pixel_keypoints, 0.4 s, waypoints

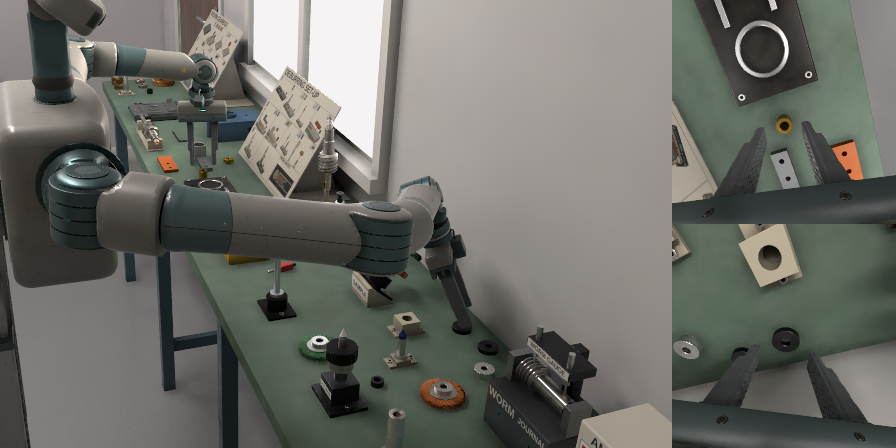R 255 174 1622, 37 86 35, 14 -42 90, 64. L -370 -178 2272, -5 90 43, -98 5 -21, 48. Base. Camera 1730, 5 -90 -43

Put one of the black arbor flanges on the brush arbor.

R605569507624661507624629507 L366342500 B500500500
